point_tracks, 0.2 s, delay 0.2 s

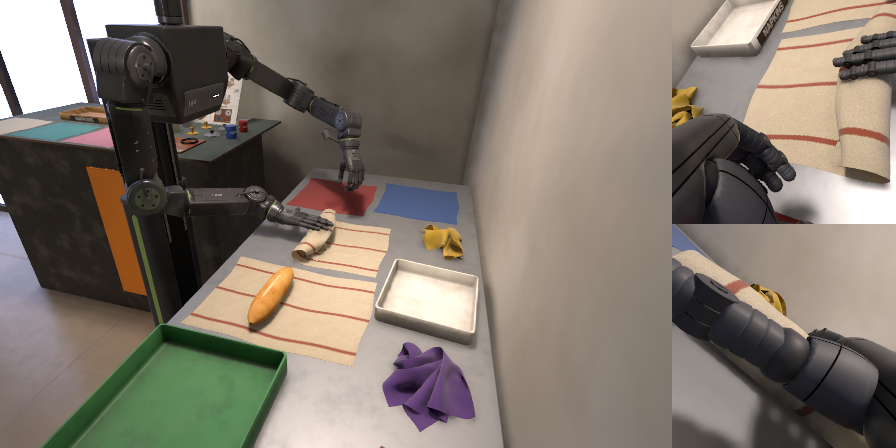R -81 42 1151, 45 84 30, 85 -31 -42, 81, tips 103 1 27, 22 120 82, 4 132 82, -15 121 83, -34 106 68. L 27 -130 1231, -28 81 51, -48 -58 66, 32, tips 13 -17 104, 17 -61 105, 3 -62 106, -10 -63 102, -23 -64 92. Base. Camera 1383, 3 -88 -48
0: (289.6, 203.2, 1.115)
1: (295.5, 241.3, 1.173)
2: (322.5, 231.7, 1.130)
3: (0.103, 0.001, 0.027)
4: (0.022, 0.120, 0.082)
5: (0.004, 0.132, 0.082)
6: (-0.015, 0.121, 0.083)
7: (-0.034, 0.106, 0.068)
10: (354.2, 150.2, 1.170)
11: (339.2, 179.5, 1.248)
12: (347.1, 187.6, 1.214)
13: (0.013, -0.017, 0.104)
14: (0.017, -0.061, 0.105)
15: (0.003, -0.062, 0.106)
16: (-0.010, -0.063, 0.102)
17: (-0.023, -0.064, 0.092)
base: (0.000, 0.000, 0.000)

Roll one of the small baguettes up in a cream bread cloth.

0: (295.6, 203.2, 1.109)
1: (299.0, 241.2, 1.169)
2: (327.0, 233.3, 1.129)
3: (0.103, 0.002, 0.026)
4: (0.022, 0.119, 0.083)
6: (-0.015, 0.119, 0.083)
7: (-0.034, 0.105, 0.068)
10: (354.3, 150.2, 1.170)
11: (339.3, 179.5, 1.248)
12: (347.1, 187.6, 1.214)
13: (0.013, -0.018, 0.105)
14: (0.017, -0.061, 0.106)
